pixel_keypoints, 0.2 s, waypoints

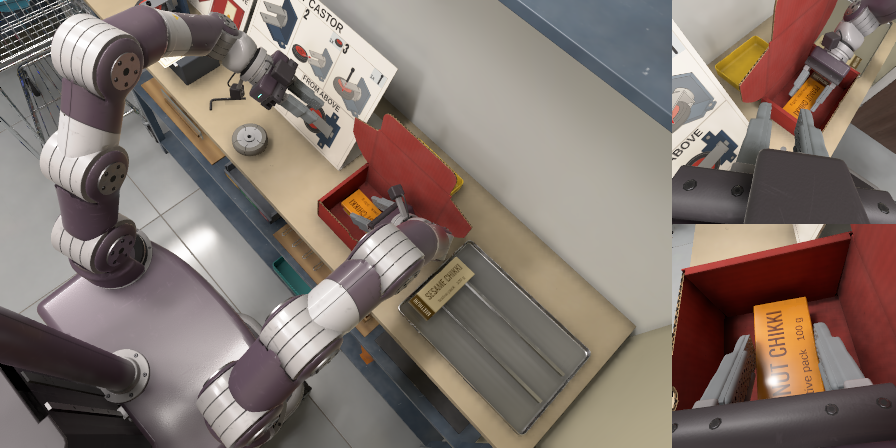R 71 -31 1138, -54 -30 79, 75 -59 30, 57. L -46 -227 975, 75 49 45, -32 86 -39, 26. Base. Camera 1073, 5 -40 -92

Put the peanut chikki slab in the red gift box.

R562502500515495498542463501 L428273500 B500500500
